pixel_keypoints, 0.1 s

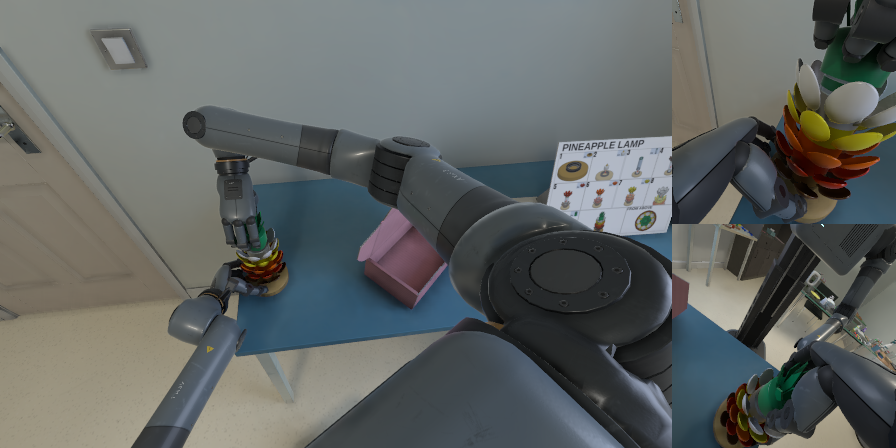R -180 20 673, 0 64 77, 10 76 -64, 42, tips 17 16 124, 26 74 125, 6 74 124, -14 67 121. L -208 139 788, 59 14 79, 61 57 -56, 43, tips 18 -4 123, 27 -83 125, 6 -44 73, -13 -41 65. Base. Head -35 50. Camera 720, 0 -64 -76

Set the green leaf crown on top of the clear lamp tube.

R405456507418502499417527513t502525495i500488498m499489496r500500500 L379583517425596516416574512t499498500i500499500m500500500r500500499 B500500500 E501500
